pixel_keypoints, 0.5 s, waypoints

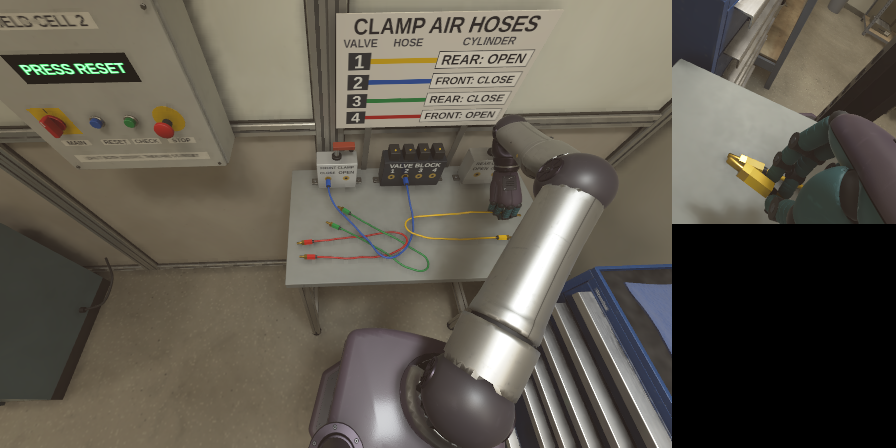R 489 -34 829, 19 52 83, -7 85 -52, 5, tips 14 34 124, 24 58 125, 6 51 126, -10 40 63, -21 39 57. Base. Camera 762, 0 -54 -84

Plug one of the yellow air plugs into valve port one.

R651429433637454452640461461t502515495i499495499m500492496r500500495l500501496 B500500500
